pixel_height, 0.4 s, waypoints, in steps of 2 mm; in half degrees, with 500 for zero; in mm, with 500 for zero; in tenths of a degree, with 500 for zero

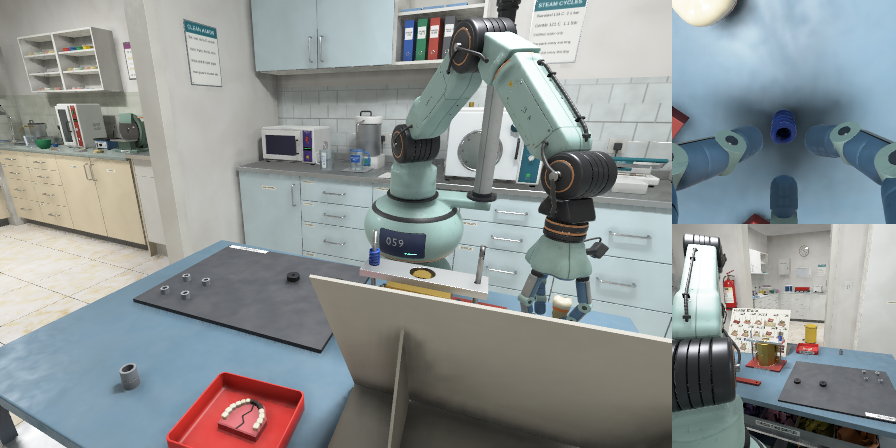R 372 351 520, -1 100 -1, -23 -1 -97, 31, tips 0 -23 146, 20 12 147, -20 12 147. Base. Camera 1262, 0 32 95, 100 0 0

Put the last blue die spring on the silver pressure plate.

R539333436500499500499t500500500i500500500m499500500 B500500500
